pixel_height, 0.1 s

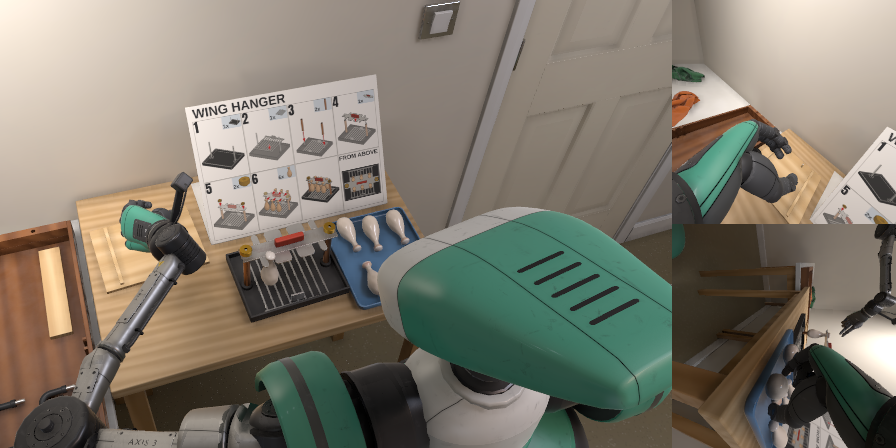R 267 1134 843, -36 65 67, -88 -1 -47, 28, tips 15 17 125, 15 77 126, 6 43 74, -10 41 65, -22 39 59. L -252 952 823, 12 64 76, 99 -1 -15, 29, tips 15 -24 124, 24 -69 125, 6 -69 125, -10 -40 66, -22 -40 60. Base. Camera 1166, 6 76 65, 100 -8 0

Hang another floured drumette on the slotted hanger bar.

R420268053500500500501t500500500i500500500m500501500r500500500l500500500 L157211215500500500501t500500500i500500500m500500500r500500499l500500500 B500500500
